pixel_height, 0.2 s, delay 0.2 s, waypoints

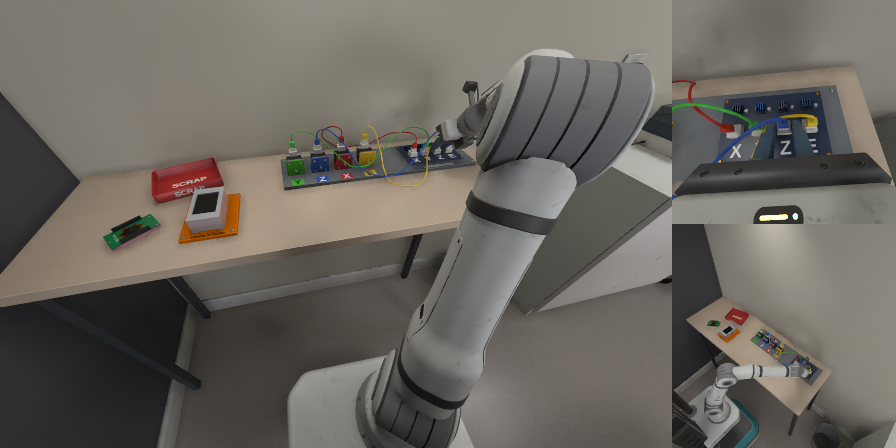R 312 351 685, -15 76 63, 97 1 22, 23. Base. Head -10 45. Camera 399, 0 71 71, 100 0 0

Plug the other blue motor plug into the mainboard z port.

R445142068500500500500 B500500500
